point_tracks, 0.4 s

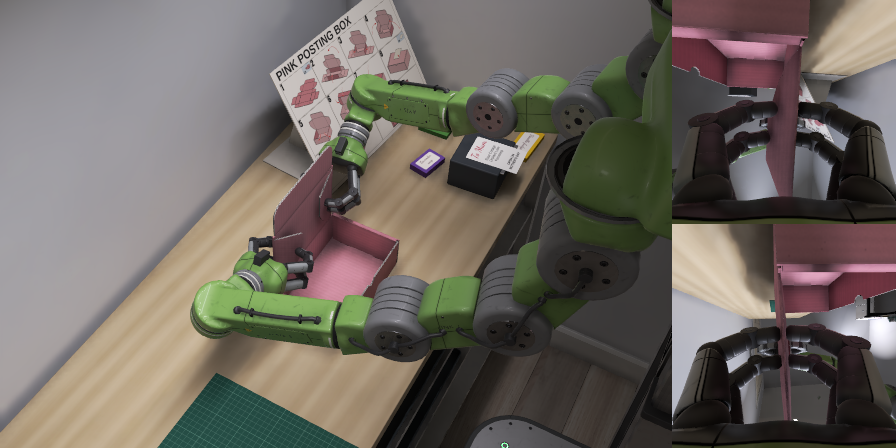R -26 -29 1586, -37 90 -25, 91 30 -28, 2, tips 18 -9 129, 18 9 129, -18 11 130, -18 -10 129. L -86 55 1509, 40 -32 86, -90 -33 30, 16, tips 18 18 129, 18 -14 128, -18 -23 129, -18 14 129. Base. Camera 1287, 0 -67 -74
0: (344.4, 153.7, 1.616)
1: (316.5, 206.4, 1.589)
2: (326.9, 209.7, 1.583)
3: (0.018, -0.009, 0.129)
4: (0.018, 0.009, 0.129)
5: (-0.018, 0.011, 0.130)
6: (-0.018, -0.010, 0.129)
10: (256.8, 277.5, 1.406)
11: (279.8, 249.6, 1.515)
12: (297.2, 256.3, 1.504)
13: (0.018, 0.018, 0.129)
14: (0.018, -0.014, 0.128)
15: (-0.018, -0.023, 0.129)
16: (-0.018, 0.014, 0.129)
base: (0.000, 0.000, 0.000)

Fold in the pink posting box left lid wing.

0: (344.4, 153.8, 1.615)
1: (317.1, 206.6, 1.588)
2: (326.5, 209.6, 1.583)
3: (0.018, 0.004, 0.119)
4: (0.017, -0.013, 0.111)
5: (-0.019, -0.013, 0.111)
6: (-0.019, 0.012, 0.112)
10: (256.8, 277.5, 1.406)
11: (281.3, 250.1, 1.514)
12: (295.8, 255.7, 1.504)
13: (0.018, 0.016, 0.130)
14: (0.018, -0.015, 0.131)
15: (-0.018, -0.020, 0.130)
16: (-0.018, 0.015, 0.130)
